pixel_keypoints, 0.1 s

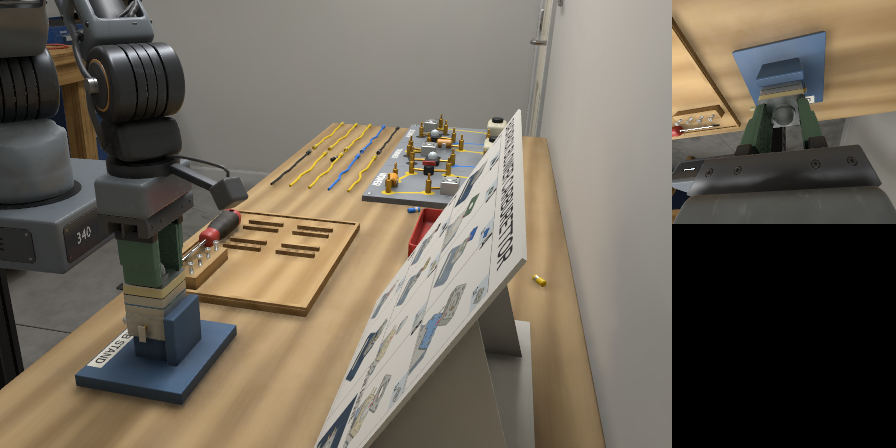R -190 42 673, -1 93 36, -26 35 -90, 34. Base. Camera 1221, 1 -93 -36

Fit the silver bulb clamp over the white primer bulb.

R307392500333542505303578494 B500500500
